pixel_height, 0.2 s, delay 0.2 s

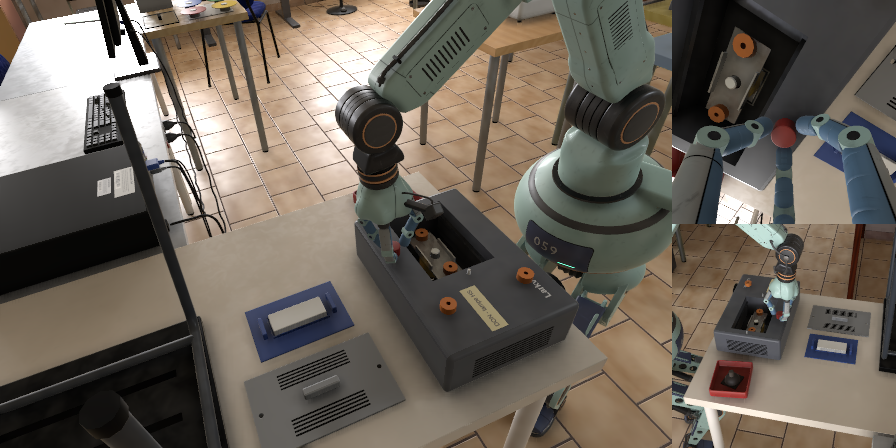R 49 543 567, 13 99 5, -92 14 -36, 28, tips 0 -21 147, 20 11 146, -19 11 147. Base. Camera 664, -6 65 76, 100 9 0

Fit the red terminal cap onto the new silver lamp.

R391244120500500500480t500506498i494497498m506496498
